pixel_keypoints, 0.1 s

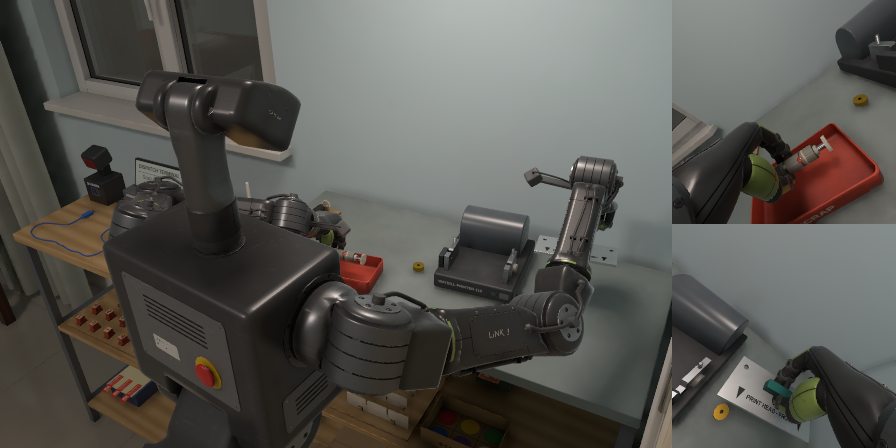R 482 34 1210, 7 86 51, 46 -48 74, 8, tips 15 35 124, 25 57 126, 9 58 125, -10 40 60, -19 35 60. L -4 62 1368, 15 73 66, -39 66 -64, 15, tips 14 -31 124, 25 -60 125, 6 -61 125, -10 -43 56, -22 -42 51. Base. Camera 814, -6 -86 -51

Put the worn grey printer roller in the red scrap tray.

R748444500739527502741520497t503529487i497486495m497485492r500500499l501501500 L488489502495553505498544498t503477492i497512496m499511495r500501500l500500500 B500500500
